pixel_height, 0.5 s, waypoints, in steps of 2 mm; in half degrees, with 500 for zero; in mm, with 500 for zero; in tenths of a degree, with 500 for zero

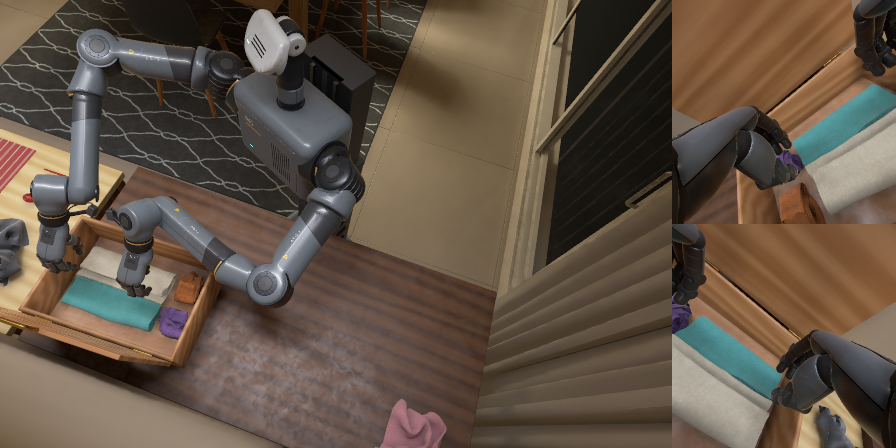R -619 1092 424, 0 100 7, -29 7 -95, 24, tips 17 26 124, 25 67 125, 6 67 125, -14 67 121. L -436 1096 373, 2 100 7, 30 -7 95, 24, tips 16 -26 124, 25 -67 125, 6 -67 125, -14 -67 121. Base. Camera 2074, 7 89 45, 100 -8 0

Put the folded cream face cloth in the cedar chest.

R075257484501500500506t500497500i500503500m500503500r500503500 L141278482502500500506t500503500i500497500m500497500r500497500
